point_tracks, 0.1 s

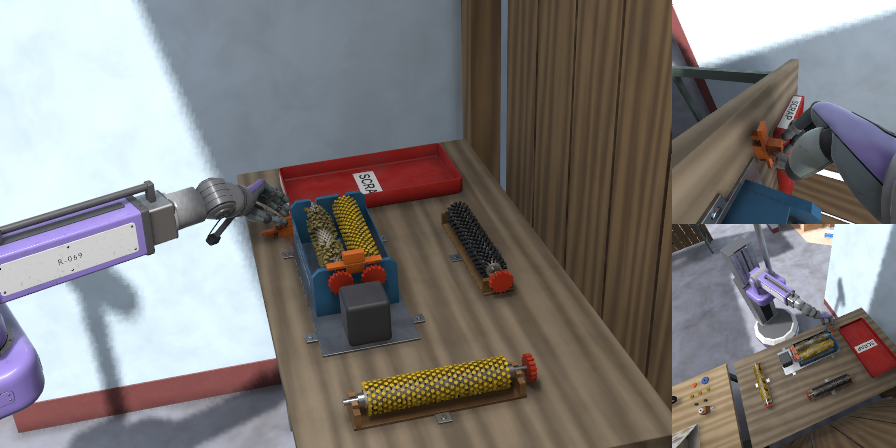R -120 -11 2032, 78 40 48, -27 -47 84, 7, tips 15 37 121, 21 61 122, 4 57 123, -12 53 119, -28 55 107. Base. Camera 1042, -8 -86 -50
0: (233.4, 195.1, 1.974)
1: (281.0, 220.8, 2.020)
2: (278.2, 215.0, 2.043)
3: (0.015, 0.037, 0.121)
4: (0.021, 0.061, 0.122)
5: (0.004, 0.057, 0.123)
6: (-0.012, 0.053, 0.119)
7: (-0.028, 0.055, 0.107)
base: (0.000, 0.000, 0.000)

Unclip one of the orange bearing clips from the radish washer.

0: (233.6, 195.2, 1.974)
1: (280.7, 220.3, 2.024)
2: (278.6, 216.0, 2.040)
3: (0.016, 0.045, 0.119)
4: (0.021, 0.056, 0.121)
5: (0.004, 0.054, 0.122)
